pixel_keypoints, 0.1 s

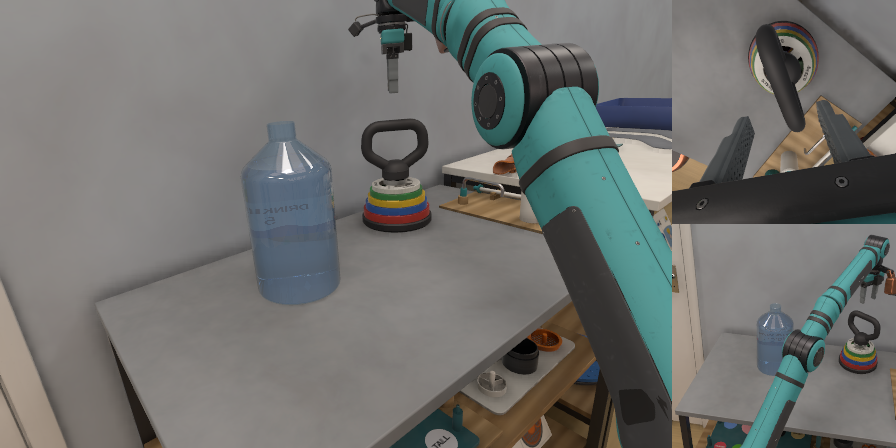R 134 -324 993, 7 93 36, 7 -36 93, 60. Base. Camera 394, -7 -93 -35

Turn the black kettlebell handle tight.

R554200494556284493555282494 B500500500
